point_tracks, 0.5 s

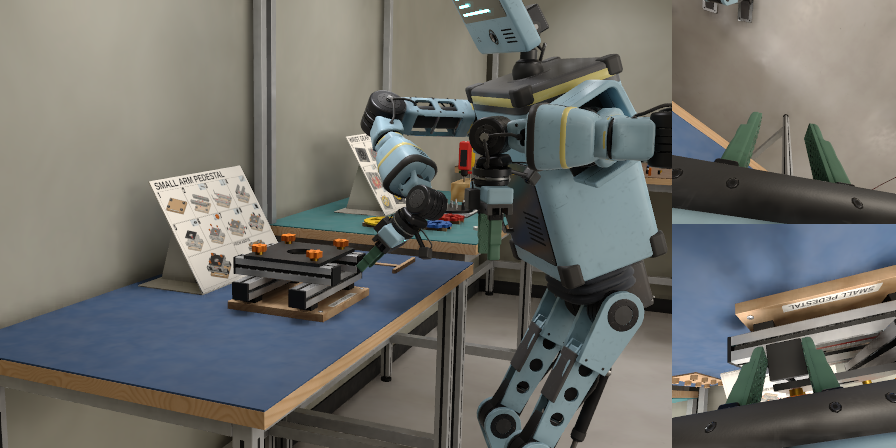R 72 91 1965, -62 67 41, -42 15 -89, 39. L 278 47 1542, -1 98 18, 13 18 -98, 48. Base. Camera 525, 1 -98 -17
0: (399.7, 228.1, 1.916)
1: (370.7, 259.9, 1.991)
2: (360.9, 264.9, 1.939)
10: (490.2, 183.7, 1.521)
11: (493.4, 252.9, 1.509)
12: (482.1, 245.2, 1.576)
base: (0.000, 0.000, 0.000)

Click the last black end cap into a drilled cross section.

0: (399.6, 228.1, 1.916)
1: (371.7, 259.4, 1.997)
2: (359.8, 265.4, 1.933)
10: (490.8, 183.7, 1.521)
11: (494.0, 252.9, 1.509)
12: (482.7, 245.2, 1.576)
